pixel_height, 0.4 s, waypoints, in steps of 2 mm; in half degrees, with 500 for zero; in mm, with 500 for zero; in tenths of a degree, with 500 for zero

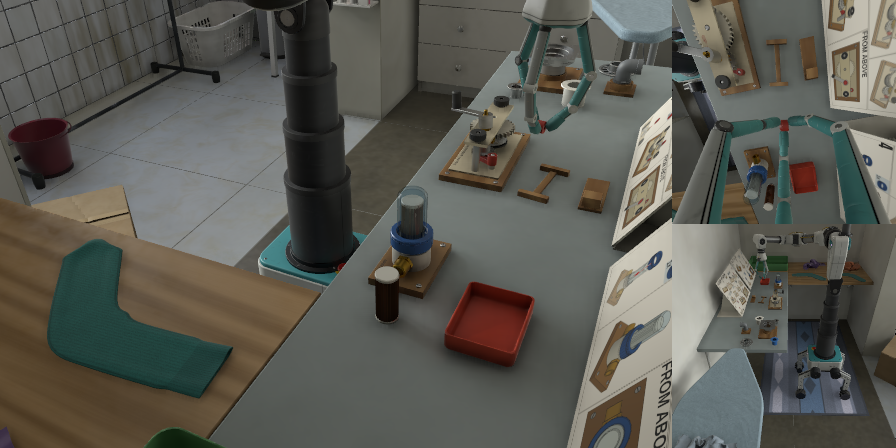R 272 395 820, 0 100 1, 37 1 -93, 13, tips 0 -13 199, 12 6 200, -11 6 199. Base. Camera 1377, -3 56 83, 100 5 0

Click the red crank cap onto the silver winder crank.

R548185449499464499487t500507498i493494497m505496498 B500500500
